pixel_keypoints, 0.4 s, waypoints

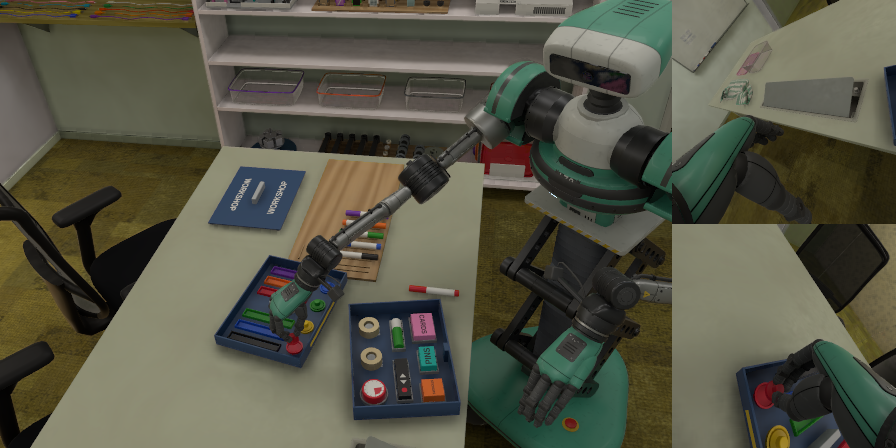R -102 253 1496, 7 77 64, -91 31 -28, 6, tips 15 36 124, 24 57 125, 6 56 126, -10 43 56, -22 41 51. L 365 290 1118, 5 78 63, 79 -42 46, 96, tips 15 12 123, 21 -106 124, 4 -106 125, -13 -107 122, -28 -104 102. Base. Camera 1196, -6 -77 -63

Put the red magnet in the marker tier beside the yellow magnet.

R451619512460670511453673512t500513496i499495498m500495498r499500500l500500500 L719680499730723500687776500 B500500501
